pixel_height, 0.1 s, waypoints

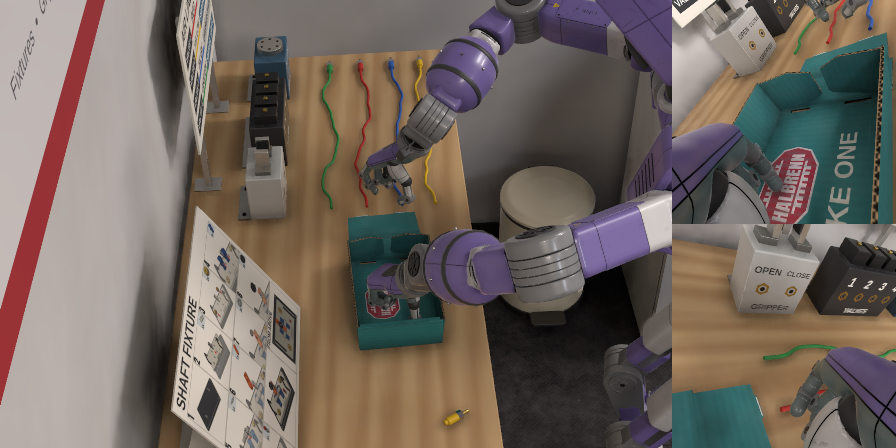R 13 1448 1603, 2 98 -21, -75 16 64, 31, tips 15 15 108, 16 79 109, 6 43 74, -10 40 66. L 17 1482 1346, 0 100 0, 70 0 -72, 47, tips 14 -4 124, 15 -89 124, 6 -43 75, -9 -40 66. Base. Camera 1498, -4 68 73, 100 6 0

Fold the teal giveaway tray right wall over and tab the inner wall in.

R387212017500500500499t500500500i500500500m500500500r500500501 L396318000500500500499t499501500i502504501m500500500r500500500 B500499500
